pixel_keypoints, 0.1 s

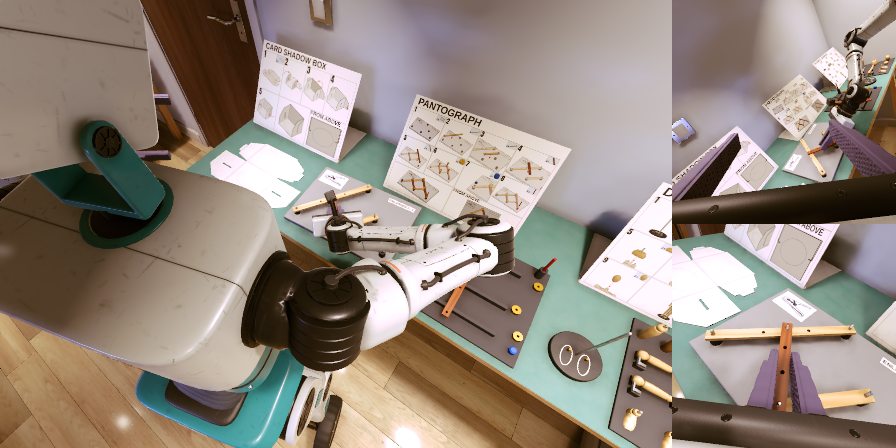R -4 -38 971, -6 -27 96, 99 -11 3, 17. L -373 -211 700, 97 -7 23, 14 95 -27, 128. Base. Camera 835, -4 -56 -82

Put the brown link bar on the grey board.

R501495500495480501502479500 L266354500328399500329311500 B500500500
